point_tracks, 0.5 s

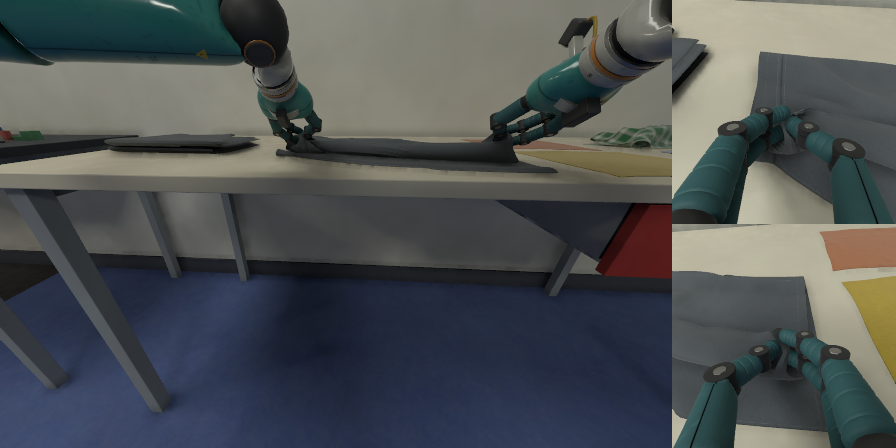R 296 -154 384, 5 11 99, 100 4 -6, 0, tips 0 -11 146, 12 3 148, -12 4 147. L -79 -193 484, 5 11 99, 100 4 -5, 0, tips 0 10 144, 12 -2 147, -12 -4 146. Base. Head 0 26. Camera 882, 0 -90 -44
0: (579.4, 81.6, 0.265)
1: (501.3, 133.2, 0.385)
2: (513.5, 133.4, 0.384)
3: (0.000, -0.011, 0.146)
4: (0.012, 0.003, 0.148)
5: (-0.012, 0.004, 0.147)
10: (283.2, 96.3, 0.365)
11: (303.1, 133.8, 0.483)
12: (294.0, 133.7, 0.484)
13: (0.000, 0.010, 0.144)
14: (0.012, -0.002, 0.147)
15: (-0.012, -0.004, 0.146)
base: (0.000, 0.000, 0.000)
head: (0.000, 0.451)

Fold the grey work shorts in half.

0: (579.6, 81.4, 0.265)
1: (485.4, 132.9, 0.386)
2: (529.9, 133.5, 0.382)
3: (0.000, -0.036, 0.145)
4: (0.012, 0.034, 0.147)
5: (-0.012, 0.034, 0.147)
10: (283.3, 96.2, 0.365)
11: (315.5, 134.0, 0.482)
12: (281.8, 133.4, 0.486)
13: (0.000, 0.036, 0.146)
14: (0.012, -0.035, 0.147)
15: (-0.012, -0.034, 0.146)
